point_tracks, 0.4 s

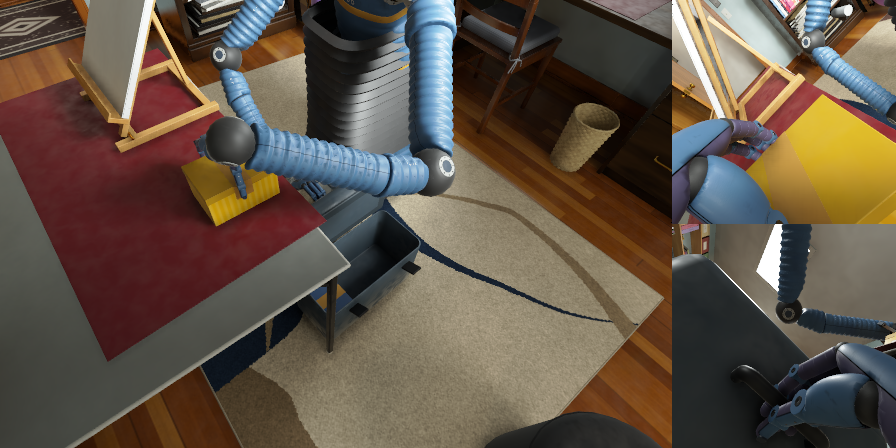R -43 -66 1402, 61 78 -12, 25 -33 -91, 0, tips 14 30 145, 23 48 143, 6 43 140, -11 48 138. L -254 -119 909, -9 50 86, 59 72 -36, 116, tips 14 30 137, 23 -115 140, 7 -114 141, -10 -114 137. Camera 1462, 3 -58 -81
0: (303.5, 179.4, 1.416)
1: (322.6, 205.8, 1.411)
2: (323.9, 203.7, 1.393)
3: (0.014, 0.030, 0.145)
4: (0.023, 0.048, 0.143)
5: (0.006, 0.043, 0.140)
6: (-0.011, 0.048, 0.138)
10: (219.2, 137.5, 0.806)
11: (242.0, 192.7, 0.884)
12: (213.8, 153.8, 0.933)
13: (0.014, 0.030, 0.137)
14: (0.023, -0.115, 0.140)
15: (0.007, -0.114, 0.141)
16: (-0.010, -0.114, 0.137)

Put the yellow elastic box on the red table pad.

0: (303.7, 179.1, 1.416)
1: (322.7, 205.5, 1.411)
2: (323.9, 203.5, 1.392)
3: (0.016, 0.050, 0.142)
4: (0.019, 0.033, 0.136)
5: (0.006, 0.041, 0.139)
6: (-0.010, 0.040, 0.134)
10: (219.9, 138.5, 0.808)
11: (242.4, 193.4, 0.887)
12: (214.2, 154.1, 0.935)
13: (0.015, 0.049, 0.123)
14: (0.023, -0.129, 0.129)
15: (0.006, -0.129, 0.130)
16: (-0.010, -0.128, 0.127)
